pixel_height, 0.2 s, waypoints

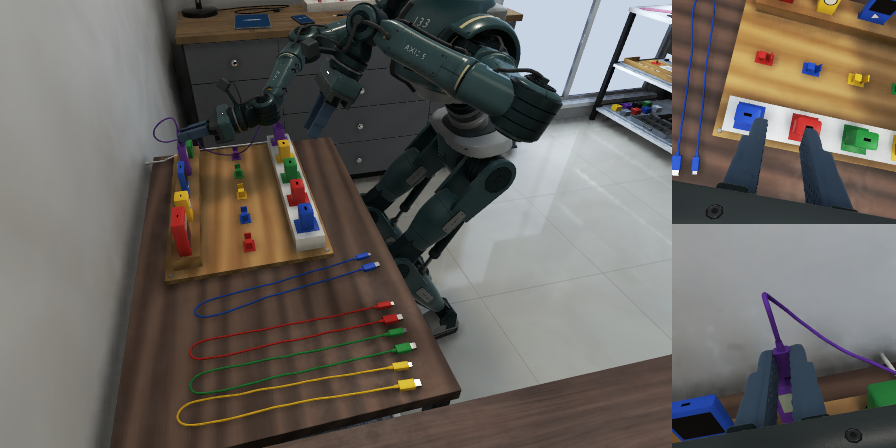R -367 484 958, -95 20 -24, -24 0 97, 11. L -45 379 783, -49 86 -13, -24 1 97, 28. Base. Camera 614, 0 62 79, 100 0 0

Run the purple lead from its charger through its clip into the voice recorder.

R183140113501500495489 L311127235501500501500 B500500500
